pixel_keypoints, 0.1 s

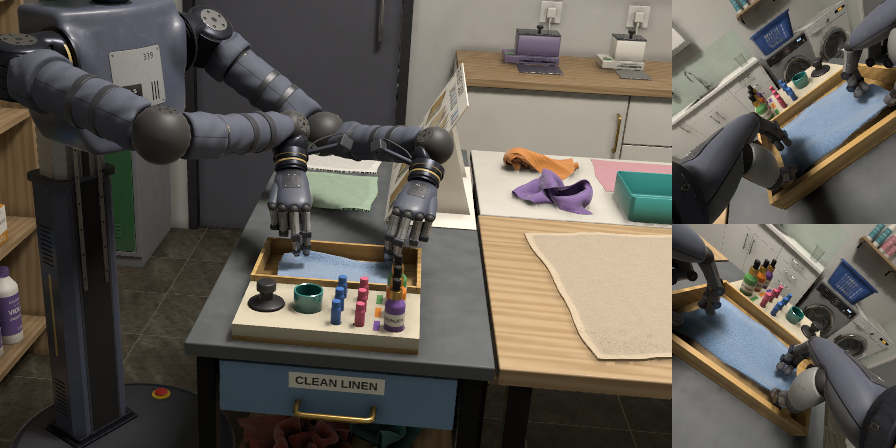R -63 39 1594, 3 96 28, 2 28 -96, 27, tips 15 25 125, 24 68 125, 6 68 126, -10 40 66, -22 39 59. L 107 52 1579, -21 96 20, 22 -15 96, 28, tips 15 -25 124, 23 -68 126, 7 -68 125, -10 -40 66, -21 -39 59. Base. Camera 689, 4 -93 -38

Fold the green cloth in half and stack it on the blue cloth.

R463426500466514501465527498t500499500i500501501m500500500r500500500l500500500 L573437500560528498557535501t500500500i500500500m500500500r500500500l500500499 B500500500
